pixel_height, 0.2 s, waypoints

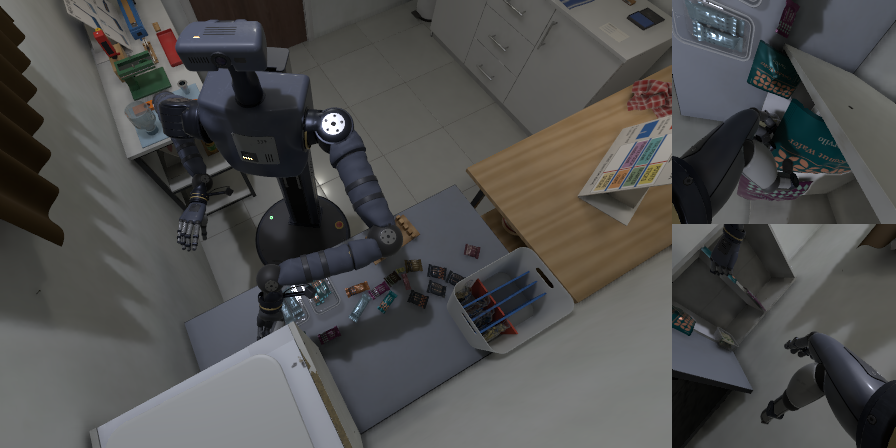R -516 1114 437, -7 62 -78, 4 -78 -62, 96, tips 15 -12 123, 21 106 124, 4 106 125, -13 107 122, -28 104 102. L -196 978 53, -6 15 -99, 8 -98 -16, 22, tips 17 -21 106, 17 -72 107, 6 -43 74, -10 -40 66, -21 -39 59. Base. Camera 1274, -3 91 41, 100 3 0

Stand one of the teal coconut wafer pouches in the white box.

R198241160t500500500i500500500r500500500 L274357297501500500497t500496500i500504500m500500500r500500500l501500500 B500500500
